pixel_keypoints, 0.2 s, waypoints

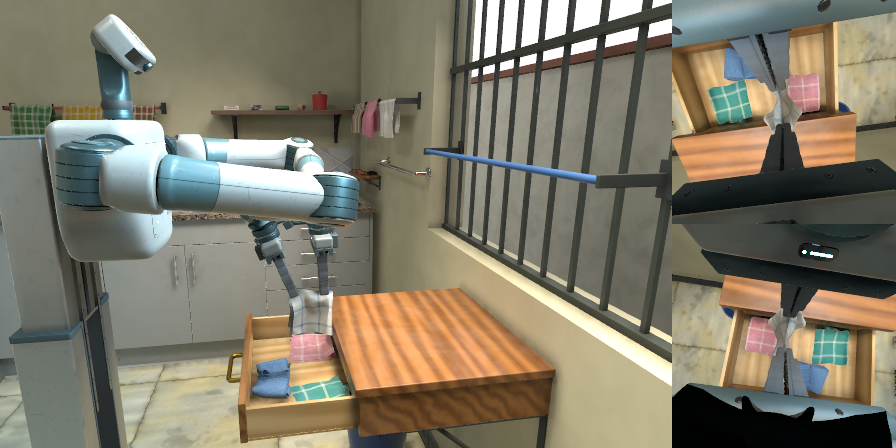R -118 187 1181, 36 90 26, 16 22 -96, 3. L -33 183 1194, 5 97 24, -16 -22 96, 2. Base. Camera 1372, -1 -97 -23

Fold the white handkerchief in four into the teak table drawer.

R440556457457613455458616461 L488547458489608462491615455 B500500500
